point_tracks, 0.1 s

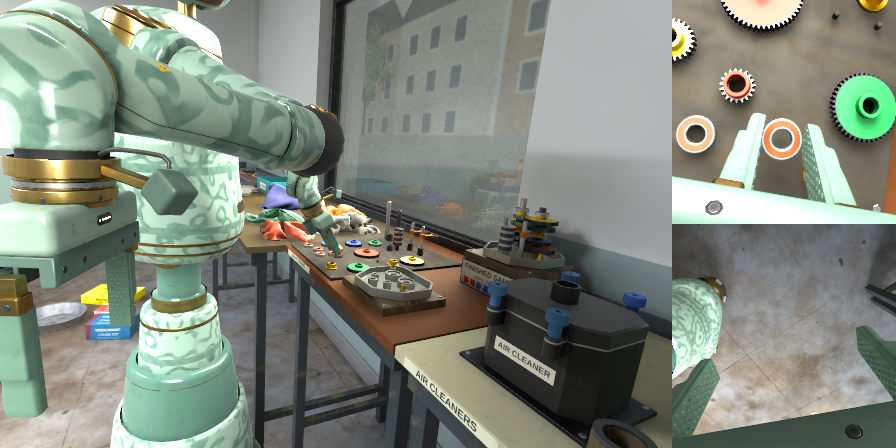R -204 99 299, -6 98 21, 4 22 -98, 110. L -6 70 1058, 40 83 39, 41 22 -88, 30. Base. Camera 338, 6 -98 -21
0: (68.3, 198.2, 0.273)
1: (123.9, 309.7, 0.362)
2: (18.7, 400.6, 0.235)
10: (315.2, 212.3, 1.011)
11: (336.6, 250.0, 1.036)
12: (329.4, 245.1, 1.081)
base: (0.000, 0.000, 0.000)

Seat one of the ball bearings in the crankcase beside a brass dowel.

0: (68.7, 199.1, 0.272)
1: (124.3, 310.5, 0.361)
2: (19.1, 402.1, 0.235)
10: (326.4, 210.0, 0.978)
11: (345.8, 247.5, 1.016)
12: (342.7, 245.5, 1.034)
